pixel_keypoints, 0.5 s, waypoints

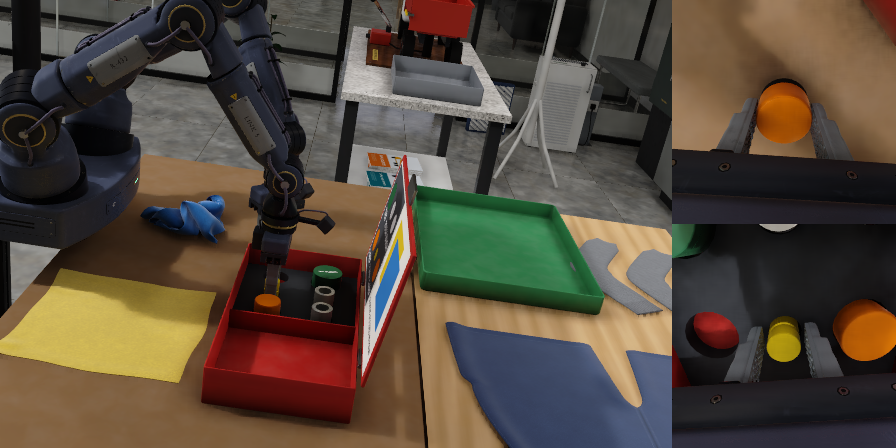R -120 116 1506, -13 91 40, -5 39 -92, 37. L -135 32 1710, -14 91 40, -80 13 -58, 47. Base. Camera 1573, 13 -91 -39

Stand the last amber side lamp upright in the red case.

R443490494439567493435586496 L444429495426510497449504493 B500500500
